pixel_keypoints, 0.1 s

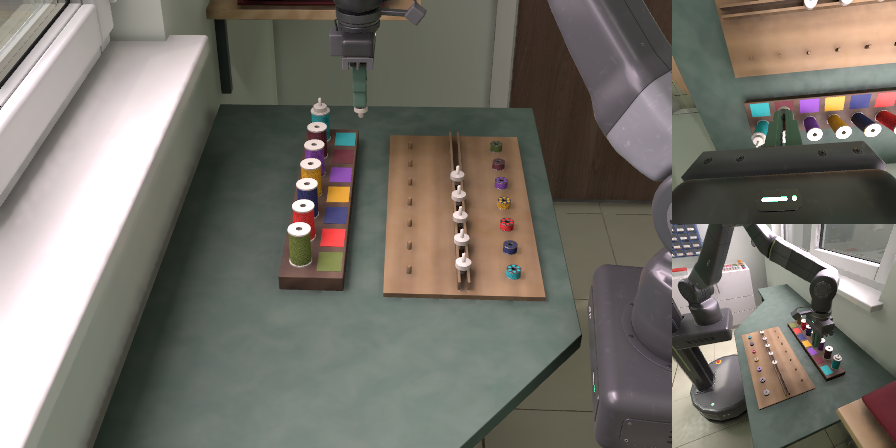R 38 -201 1485, 3 82 57, -7 57 -82, 4. Camera 813, -2 -82 -57

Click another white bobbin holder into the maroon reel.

R492201501494302500494311502
